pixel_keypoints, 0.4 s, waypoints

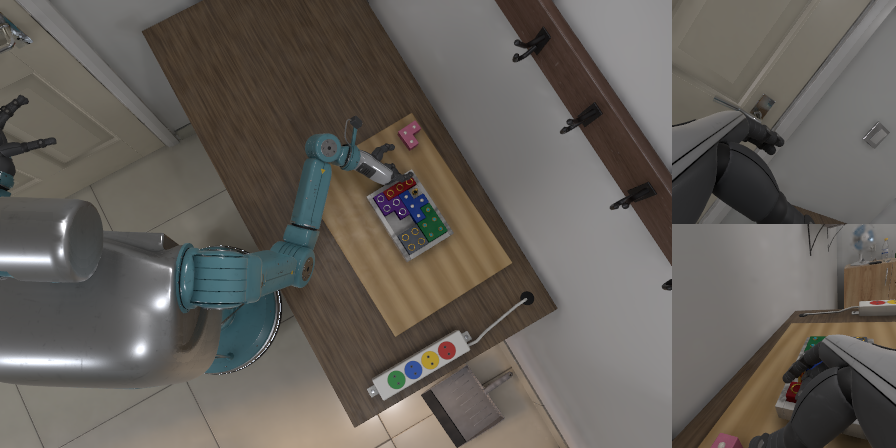R 162 -159 1334, 66 -31 69, 54 83 -15, 46, tips 15 5 124, 15 89 125, 7 44 73. L -670 -229 1174, 78 -58 23, 61 79 -7, 96, tips 15 12 123, 21 -106 124, 4 -106 125. Camera 1371, -1 -16 -99

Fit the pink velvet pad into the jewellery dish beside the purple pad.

R547380518566352518580378519t500500500i501500500m500500501 L152390500216376500186316500
